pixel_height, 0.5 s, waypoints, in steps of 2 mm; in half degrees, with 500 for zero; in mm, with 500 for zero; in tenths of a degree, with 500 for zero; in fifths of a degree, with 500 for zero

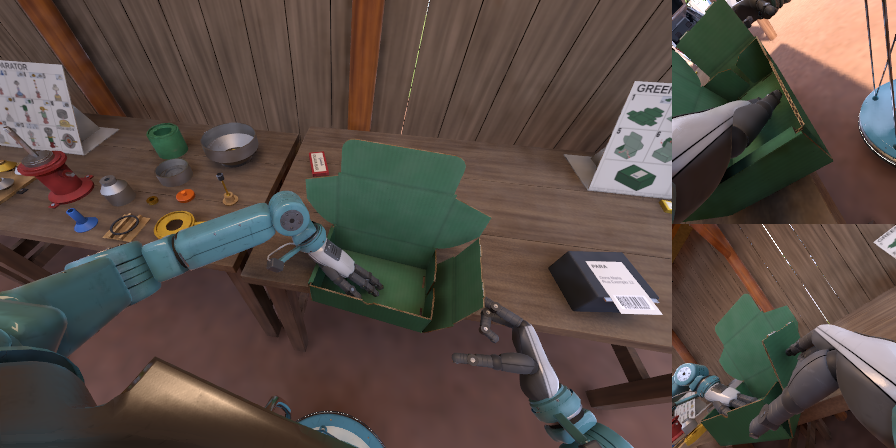R 226 452 157, -89 8 44, 41 -24 88, 71, tips 15 -12 123, 16 103 124, 6 44 74. L -7 553 280, -10 99 -6, -98 -9 17, 30, tips 56 -104 74, 27 -143 97, 4 -153 102. Base. Head 20 50. Camera 1333, 0 76 64, 100 0 0

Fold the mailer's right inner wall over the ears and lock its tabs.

R435298437517498491501t501500500i500504499m500500500 L329287384499499509485t500500500i501500499m496527521 B500500500
